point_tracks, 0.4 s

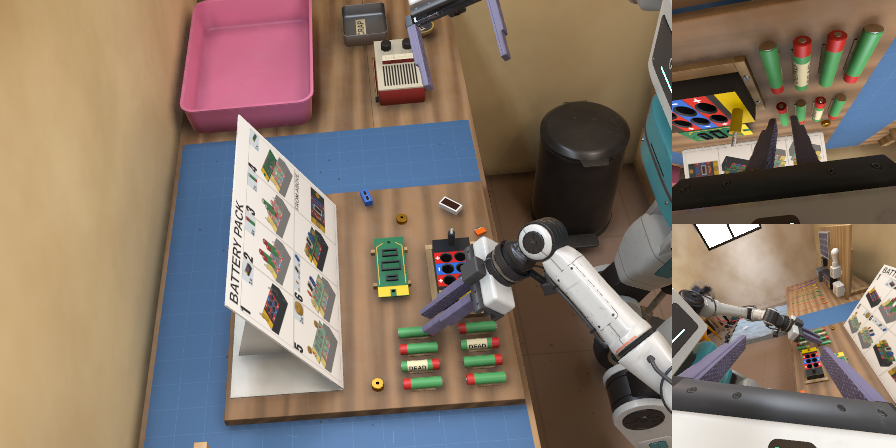R 217 -264 1415, 17 94 -30, -86 29 41, 128. L 163 164 1442, -60 55 58, 3 75 -66, 24. Base. Camera 1266, -9 -66 -75
0: (449.1, 4.7, 1.451)
1: (505.7, 49.7, 1.384)
2: (424.1, 81.9, 1.445)
10: (478.8, 283.5, 1.372)
11: (431.2, 329.3, 1.428)
12: (428.4, 308.4, 1.457)
base: (0.000, 0.000, 0.000)

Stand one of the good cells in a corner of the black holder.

10: (477.6, 288.5, 1.383)
11: (430.5, 333.7, 1.439)
12: (427.9, 312.9, 1.468)
